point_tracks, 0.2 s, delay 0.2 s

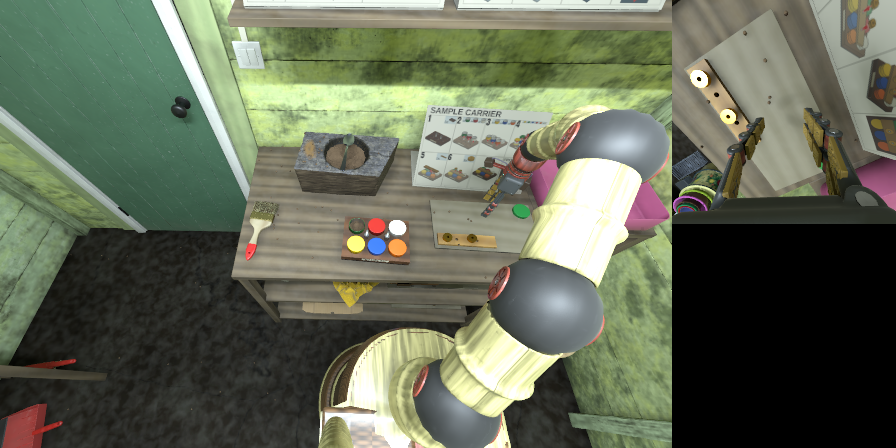R 529 -66 992, -2 50 86, 51 -74 44, 64. Base. Head 2 60. Camera 1719, 0 -50 -86
0: (506.6, 182.1, 0.889)
1: (484.8, 212.6, 0.974)
2: (491.3, 195.3, 1.011)
base: (0.000, 0.000, 0.000)
head: (0.031, 1.040)

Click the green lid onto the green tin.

0: (539.2, 180.4, 0.909)
1: (515.0, 210.3, 0.995)
2: (521.1, 193.5, 1.031)
